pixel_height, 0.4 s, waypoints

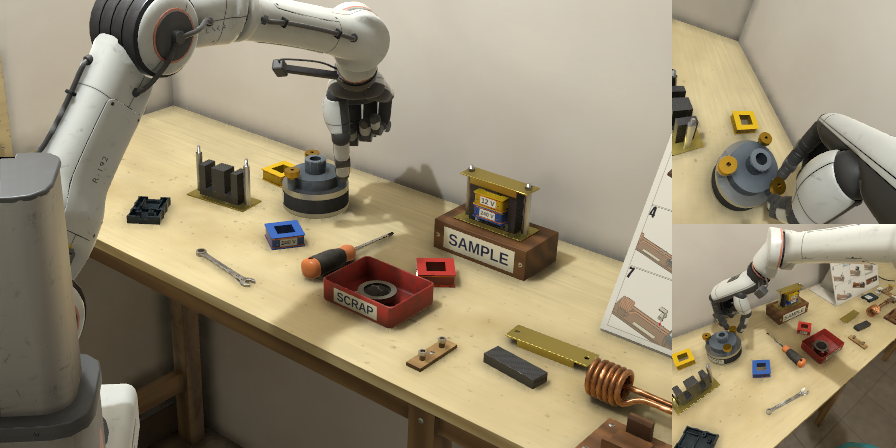R 16 714 1718, 0 100 1, 5 -1 100, 11, tips 21 42 176, 22 87 179, 9 62 106, -14 57 94, -30 55 84. Base. Camera 799, 0 43 90, 100 -1 0

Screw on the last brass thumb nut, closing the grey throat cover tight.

R342163084500516500489t502524493i504478491m500500493r500500494l501501494 B500500500
